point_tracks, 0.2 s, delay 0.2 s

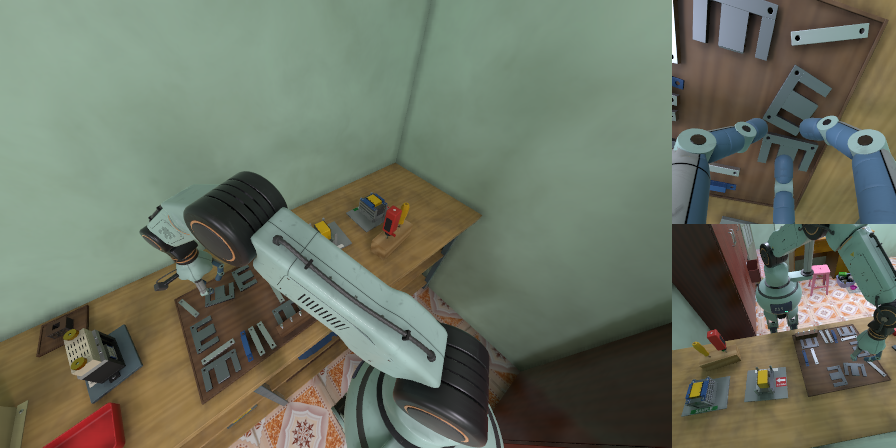R -401 189 714, 0 68 73, -38 -68 63, 34, tips 0 -25 146, 21 12 146, -22 12 146. Base. Camera 768, 0 -68 -73
0: (191.7, 261.4, 0.626)
1: (209.5, 289.6, 0.697)
2: (209.1, 275.3, 0.731)
3: (0.000, -0.025, 0.146)
4: (0.021, 0.012, 0.146)
5: (-0.022, 0.012, 0.146)
base: (0.000, 0.000, 0.000)

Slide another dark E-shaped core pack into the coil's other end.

0: (199.8, 274.5, 0.672)
1: (215.5, 299.8, 0.743)
2: (215.3, 285.7, 0.777)
4: (0.022, 0.013, 0.146)
5: (-0.022, 0.013, 0.146)
